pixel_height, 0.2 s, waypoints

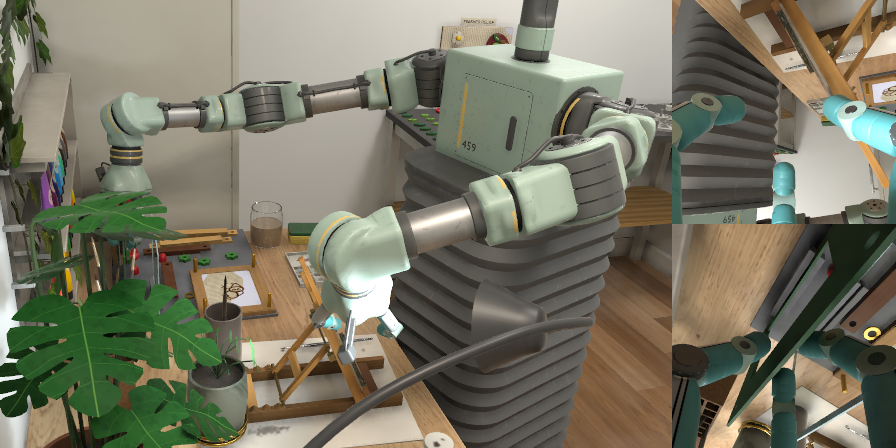R -375 612 1211, -2 98 -21, 95 8 29, 23, tips 0 -19 147, 17 10 147, -17 10 147. L 69 528 850, 13 75 65, -91 36 -22, 61, tips 0 39 147, 33 -19 146, -33 -19 146. Base. Camera 763, 3 42 91, 100 -6 0

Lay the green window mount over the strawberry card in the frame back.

R124238151500500500490t500505500i495497500m505497500 L360312235500500500501t500500500i500500500m500499500 B500500500
